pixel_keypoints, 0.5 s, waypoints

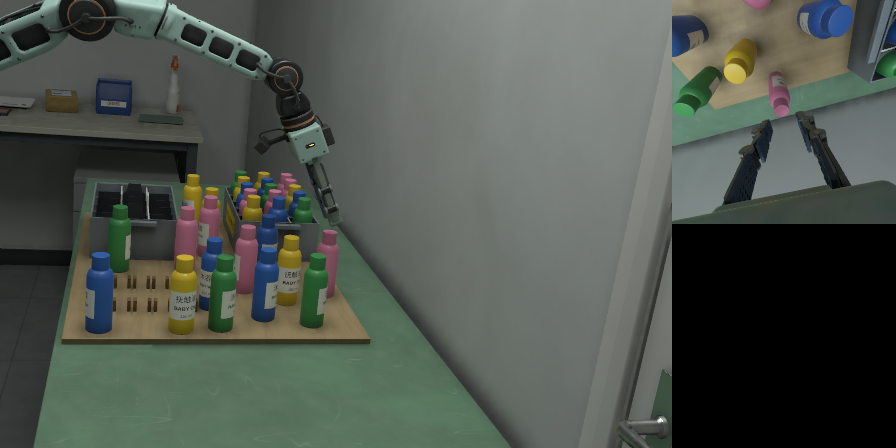R -12 -26 1596, 31 87 38, -24 -31 92, 44. Base. Camera 609, 11 -95 -28

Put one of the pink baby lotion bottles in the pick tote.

R474424508497513507489499507 B500500500
